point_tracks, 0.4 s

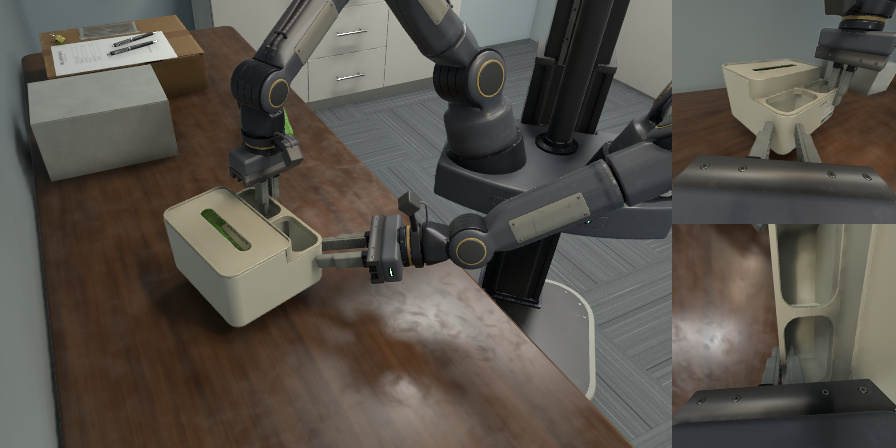R -119 -32 982, -2 79 62, -75 40 -53, 6. L -15 45 891, -97 9 23, 13 -62 77, 29. Camera 685, 1 -78 -62
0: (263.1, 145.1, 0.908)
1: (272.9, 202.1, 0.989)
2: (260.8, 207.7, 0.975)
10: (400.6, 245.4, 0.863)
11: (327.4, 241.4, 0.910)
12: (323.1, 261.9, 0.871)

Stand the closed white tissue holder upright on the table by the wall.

0: (214.9, 160.8, 0.871)
1: (227.7, 219.1, 0.951)
2: (216.9, 225.7, 0.936)
10: (363.1, 252.4, 0.853)
11: (287.4, 254.3, 0.886)
12: (285.7, 275.9, 0.848)
